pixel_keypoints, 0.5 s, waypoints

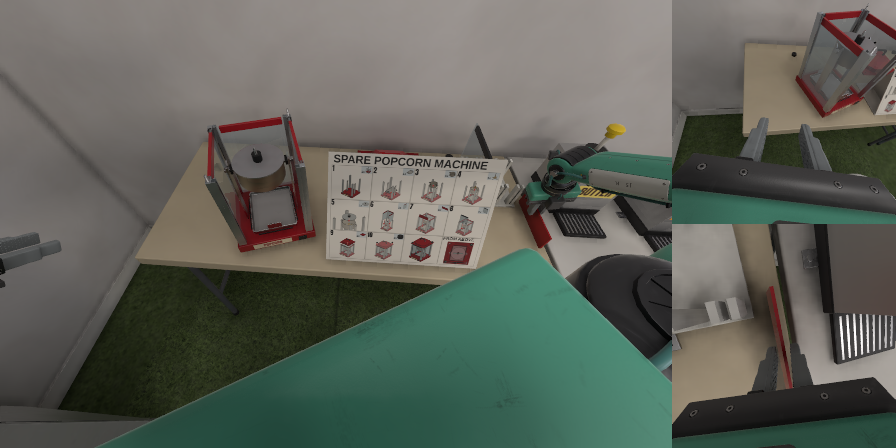R 608 -42 805, 24 47 85, 97 -7 -23, 17. L -508 34 455, 26 -29 92, 95 26 -18, 40. Base. Head -24 54. Camera 678, 0 -59 -81

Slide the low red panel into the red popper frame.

R716443499693479499703477501 L113577499218535500192521500 B500500500
